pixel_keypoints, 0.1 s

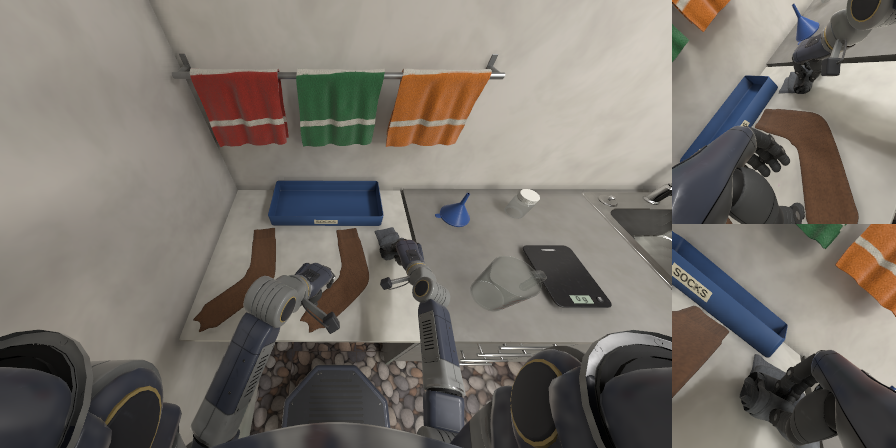R 211 103 782, -2 19 98, -6 -98 19, 6, tips 16 36 124, 25 57 126, 5 57 127, -13 50 121, -27 50 109. L -40 185 598, 0 61 79, -50 68 -53, 46, tips 15 -16 124, 21 -77 125, 4 -77 125, -12 -78 122, -28 -80 109. Base. Head 0 52. Camera 985, 0 -62 -79

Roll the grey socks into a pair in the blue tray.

R571543489560551490559545488t503532485i495481492m500488495r501496498l500500500 L482572500476620496492584503t500500500i500500500m500500499r500500500l501501499 B500500500
